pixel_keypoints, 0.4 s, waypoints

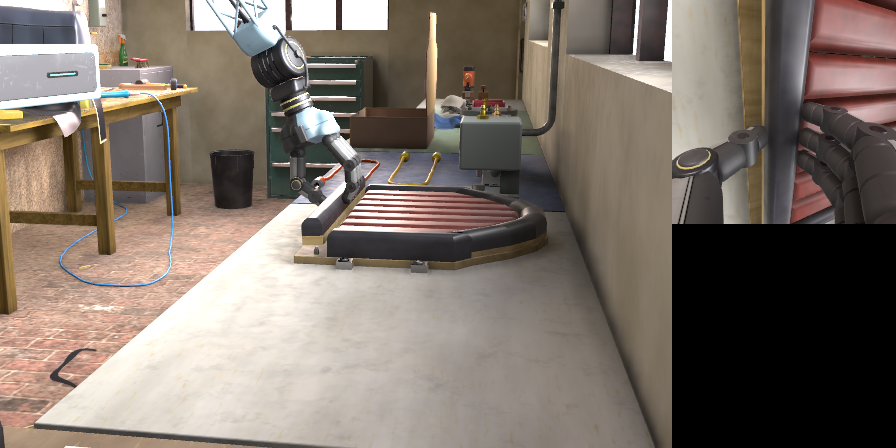R -1 -57 1716, 39 91 13, 90 -35 -24, 29, tips 0 -28 175, 30 25 178, 0 25 178, -30 25 178. Camera 394, 0 -98 -22

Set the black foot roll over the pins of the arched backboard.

R478376501491466501508457503t500530487i500483494m500484495r500483494
